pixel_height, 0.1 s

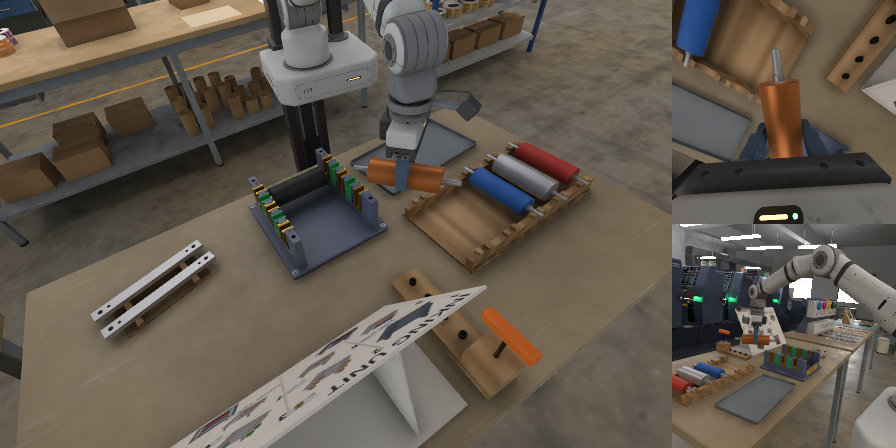R 89 401 485, 0 100 0, -36 0 -93, 47. Base. Camera 552, -7 73 68, 100 9 0

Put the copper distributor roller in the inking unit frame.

R382170155500482500490
